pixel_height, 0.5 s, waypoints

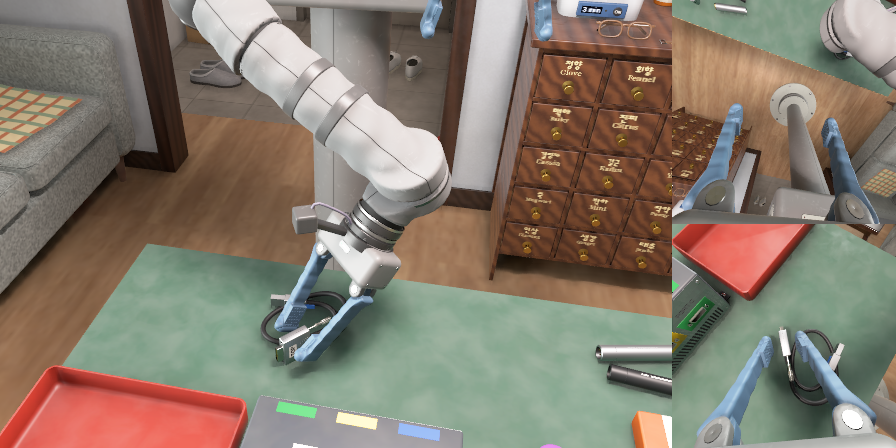R -44 583 512, -52 82 -23, -52 -9 85, 36. L 182 271 729, 0 100 0, -100 0 5, 124. Camera 621, 0 62 78, 100 0 0

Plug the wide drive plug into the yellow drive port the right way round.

R298337034500502500464
